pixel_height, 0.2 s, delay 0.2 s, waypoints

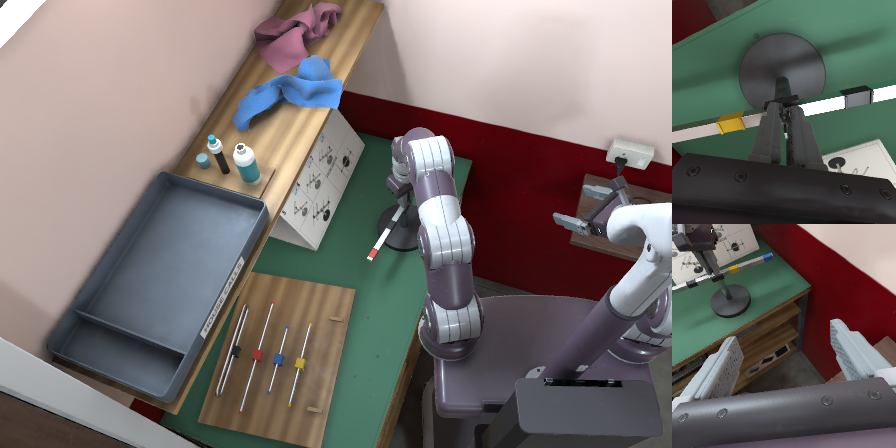R 455 1141 700, -48 57 66, 76 -10 64, 94. L 76 1316 849, 0 100 -2, -82 -1 -58, 12. Base. Camera 1475, -8 86 51, 100 9 0

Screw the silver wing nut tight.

R573204334 L404199160500501500488 B500500500
